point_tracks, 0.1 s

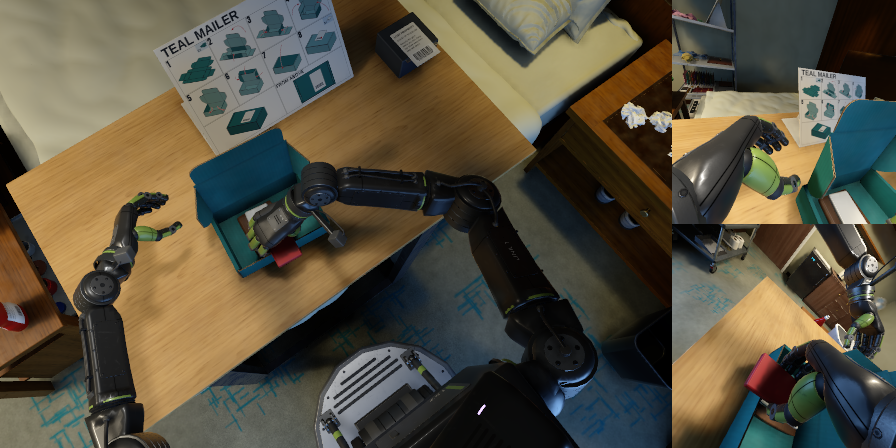R -124 37 1054, -6 24 97, -85 49 -17, 53, tips 15 10 124, 21 78 125, 4 78 126, -13 74 121, -27 83 109. L -347 -23 1008, 61 -25 75, 51 85 -13, 47, tips 15 -16 125, 21 -78 126, 4 -78 126, -13 -79 122, -27 -81 109. Base. Camera 1125, 1 -30 -95
0: (274.2, 227.7, 0.938)
1: (292.1, 232.0, 1.060)
2: (262.6, 248.7, 1.048)
3: (0.015, 0.010, 0.124)
4: (0.021, 0.078, 0.125)
5: (0.004, 0.078, 0.126)
6: (-0.013, 0.074, 0.121)
7: (-0.027, 0.083, 0.109)
10: (112.1, 226.8, 0.918)
11: (174.9, 225.6, 1.004)
12: (159.8, 198.3, 1.012)
13: (0.015, -0.016, 0.125)
14: (0.021, -0.078, 0.126)
15: (0.004, -0.078, 0.126)
16: (-0.013, -0.079, 0.122)
17: (-0.027, -0.081, 0.109)
base: (0.000, 0.000, 0.000)

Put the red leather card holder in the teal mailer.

0: (262.6, 212.0, 0.948)
1: (278.8, 219.7, 1.070)
2: (254.9, 231.5, 1.060)
3: (0.015, 0.033, 0.121)
4: (0.021, 0.065, 0.123)
5: (0.004, 0.071, 0.124)
6: (-0.013, 0.073, 0.121)
10: (112.2, 226.8, 0.917)
11: (175.0, 225.6, 1.003)
12: (159.9, 198.3, 1.012)
15: (0.004, -0.077, 0.126)
17: (-0.028, -0.080, 0.109)
